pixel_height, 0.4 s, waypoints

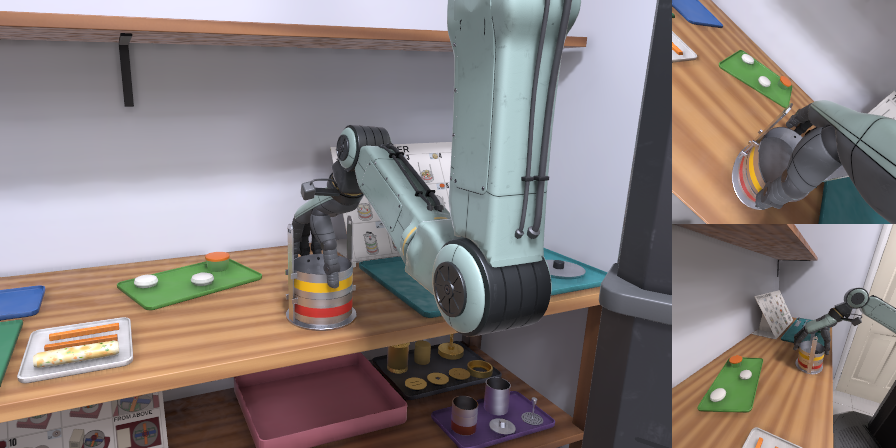R -34 335 930, 1 100 0, -53 0 85, 115, tips 24 -7 149, 27 133 145, 4 122 148, -18 115 146. Base. Camera 433, 0 26 97, 100 -1 0

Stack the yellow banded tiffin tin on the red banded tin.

R316266098500500500501t500498501i500502499m500501500r500502500
